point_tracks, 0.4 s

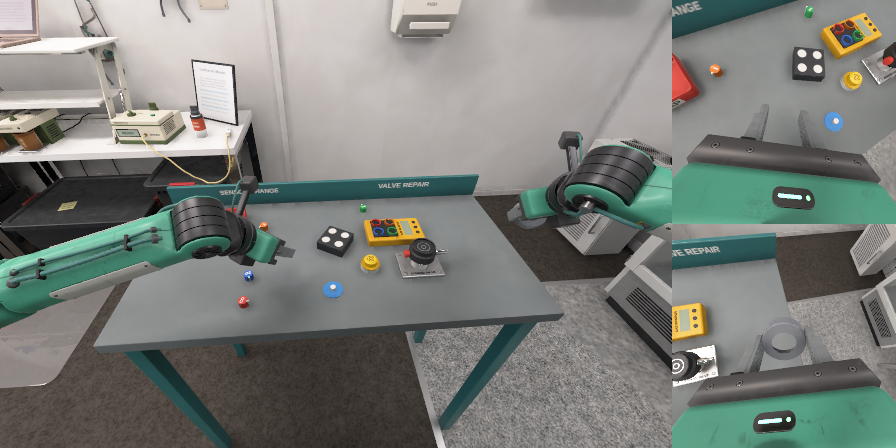R 400 -23 587, 17 17 97, 98 -15 -15, 59. L -119 49 604, 36 21 91, 84 35 -42, 44. Camera 511, 0 -77 -64
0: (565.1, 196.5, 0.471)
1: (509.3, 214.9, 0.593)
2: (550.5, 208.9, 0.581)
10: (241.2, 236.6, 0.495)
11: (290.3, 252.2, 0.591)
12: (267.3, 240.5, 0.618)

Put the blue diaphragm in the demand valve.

0: (565.1, 196.5, 0.471)
1: (511.9, 214.5, 0.592)
2: (547.9, 209.3, 0.582)
10: (278.1, 270.7, 0.467)
11: (326.1, 283.6, 0.557)
12: (302.3, 267.9, 0.588)
